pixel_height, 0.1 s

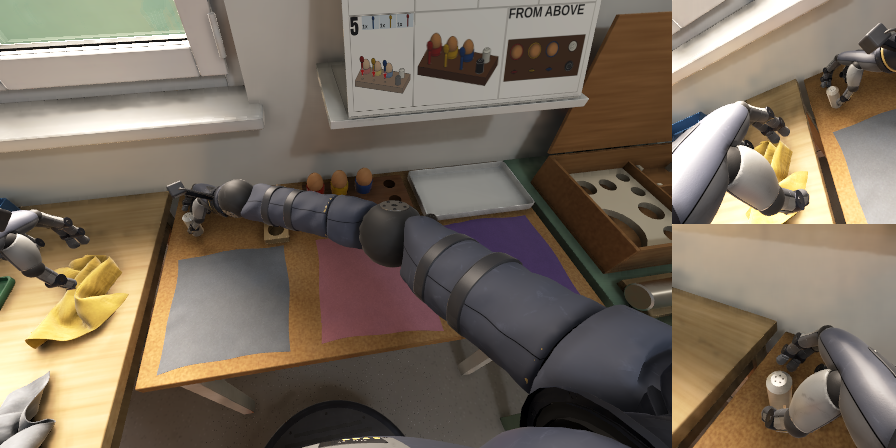R -351 554 451, -60 79 -16, -34 -7 94, 51, tips 15 14 124, 24 80 125, 6 80 125, -10 40 66, -21 39 60. L -410 396 238, 17 98 6, 34 0 -94, 65, tips 15 -7 124, 24 -87 125, 6 -87 125, -10 -40 66, -21 -39 59. Base. Head -10 52. Camera 609, 0 79 62, 100 0 0

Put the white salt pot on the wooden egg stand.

R190217055500500500492t500504500i500495500m500496500r499500499l500500500 L070259213500500500501t500501500i500500500m500500500r500500500l500500500
